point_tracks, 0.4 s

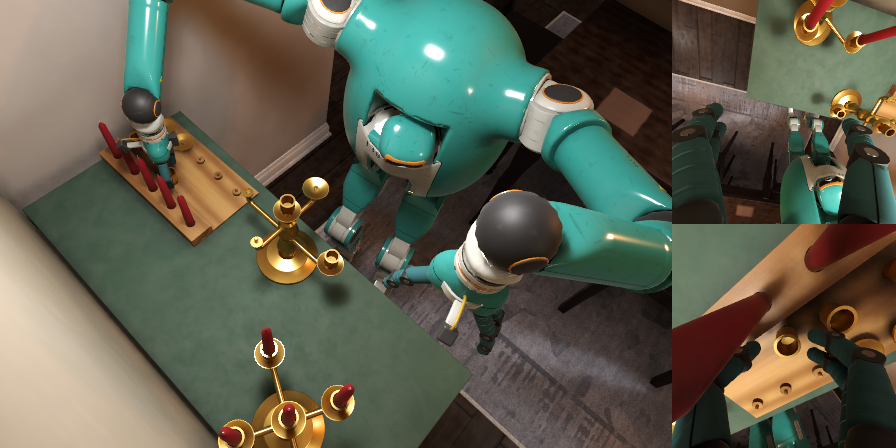R -414 -130 1110, -9 46 88, -26 -87 43, 52, tips 0 -35 146, 12 34 146, -12 34 147. L 139 116 605, -10 47 88, -85 -50 17, 126, tips 0 75 145, 12 -74 147, -12 -74 147. Base. Camera 1014, 10 -47 -88
0: (155.2, 140.3, 1.004)
1: (169.5, 182.6, 1.094)
2: (166.6, 159.0, 1.125)
3: (0.000, -0.035, 0.146)
4: (0.012, 0.034, 0.146)
5: (-0.012, 0.034, 0.147)
10: (470.1, 276.8, 0.499)
11: (390.8, 280.8, 0.617)
12: (486.9, 338.6, 0.592)
13: (0.000, 0.075, 0.145)
14: (0.012, -0.074, 0.147)
15: (-0.012, -0.074, 0.147)
base: (0.000, 0.000, 0.000)

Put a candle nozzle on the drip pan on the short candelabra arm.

0: (156.5, 141.9, 1.010)
1: (170.0, 182.2, 1.102)
2: (167.5, 162.2, 1.129)
3: (0.000, -0.029, 0.145)
4: (0.012, 0.029, 0.146)
5: (-0.012, 0.028, 0.146)
10: (470.2, 276.6, 0.499)
11: (390.9, 280.6, 0.617)
12: (487.0, 338.5, 0.592)
